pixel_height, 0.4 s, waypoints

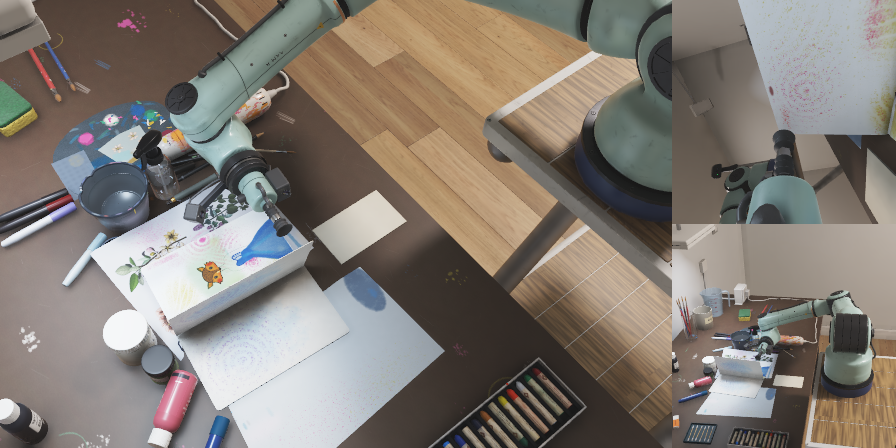R -77 729 467, 53 -1 -85, 0 100 -1, 40. Camera 843, -1 84 55, 100 1 0

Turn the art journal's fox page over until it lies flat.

R283230113500500500460
